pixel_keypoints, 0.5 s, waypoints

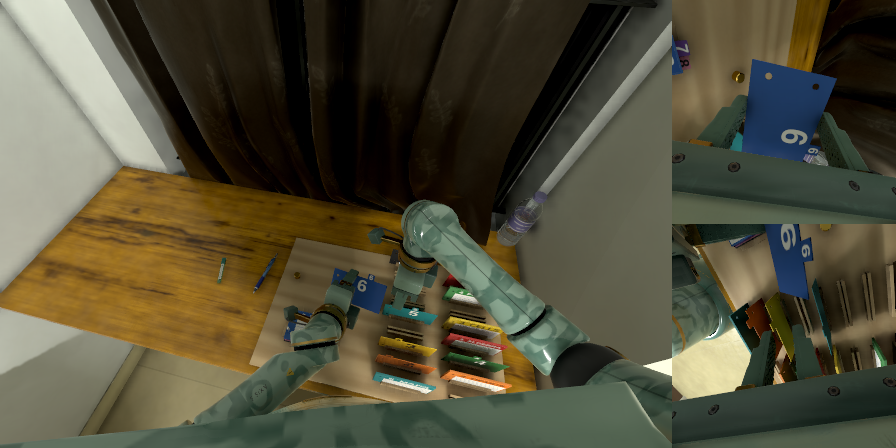R 135 157 630, -9 75 66, 36 -59 72, 20. L 30 153 692, 32 -25 91, 21 -92 -33, 75. Base. Camera 1540, 0 -60 -80

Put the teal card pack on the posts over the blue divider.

R599709405582745450584713443 L479622507494597550484654472
